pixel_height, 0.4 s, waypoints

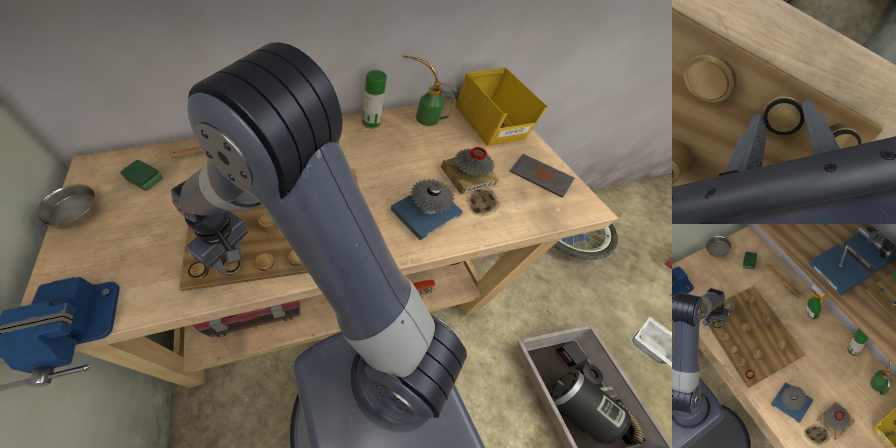R -244 630 331, -3 100 -5, -56 -6 -82, 39. Camera 668, 0 82 57, 100 0 0

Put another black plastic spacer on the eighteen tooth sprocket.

R228261042498499502495
